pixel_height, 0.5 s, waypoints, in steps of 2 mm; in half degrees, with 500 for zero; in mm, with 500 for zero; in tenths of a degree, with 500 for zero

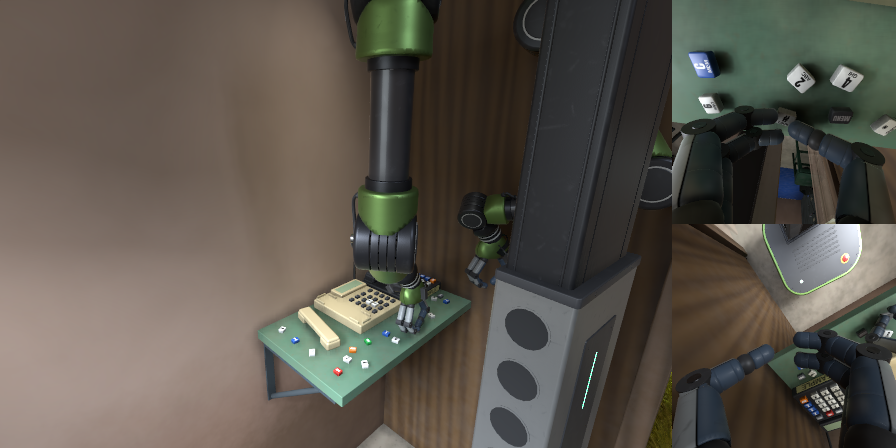R 425 464 894, 0 100 0, -97 0 -26, 18, tips 0 -18 130, 12 17 131, -12 17 130. L 222 586 856, 8 99 -15, 71 5 70, 6, tips 0 13 129, 12 -14 131, -12 -7 130. Base. Camera 1392, 0 30 95, 100 0 0

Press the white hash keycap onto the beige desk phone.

R486284464500500500499t500500500i500500500m500500500 L392301428500475500497t500498499i500503499m500500500 B500500500
